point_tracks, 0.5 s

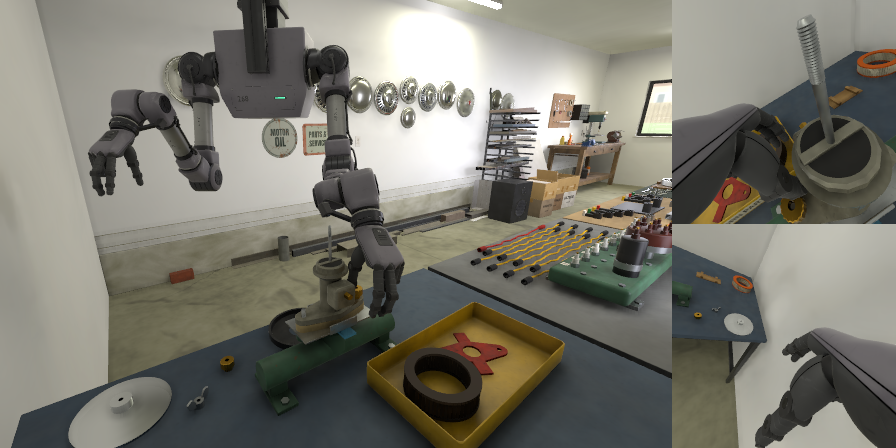R -531 -96 796, 1 95 30, -10 30 -95, 96, tips 15 -12 123, 26 106 124, 5 106 125, -11 40 66, -27 38 59. L 55 141 594, -16 97 20, -48 -26 84, 58, tips 24 -12 124, 24 -85 125, 5 -84 126, -11 -40 66, -27 -38 59. Base. Camera 466, -1 -96 -30
0: (112.1, 134.8, 0.761)
1: (138.6, 180.6, 0.851)
2: (104.4, 189.1, 0.741)
3: (0.015, -0.012, 0.123)
4: (0.026, 0.106, 0.124)
5: (0.005, 0.106, 0.125)
6: (-0.011, 0.040, 0.066)
7: (-0.027, 0.038, 0.059)
10: (376.8, 237.3, 0.570)
11: (353.6, 289.9, 0.627)
12: (376.8, 308.9, 0.561)
13: (0.024, -0.012, 0.124)
14: (0.024, -0.085, 0.125)
15: (0.005, -0.084, 0.126)
16: (-0.011, -0.040, 0.066)
17: (-0.027, -0.038, 0.059)
base: (0.000, 0.000, 0.000)

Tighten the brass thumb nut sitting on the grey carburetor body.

0: (112.0, 134.8, 0.762)
1: (138.5, 180.5, 0.853)
2: (104.3, 189.1, 0.742)
4: (0.026, 0.105, 0.125)
5: (0.005, 0.107, 0.125)
10: (369.8, 228.5, 0.597)
11: (347.9, 279.7, 0.654)
12: (372.9, 296.9, 0.589)
13: (0.015, -0.009, 0.124)
15: (0.005, -0.085, 0.125)
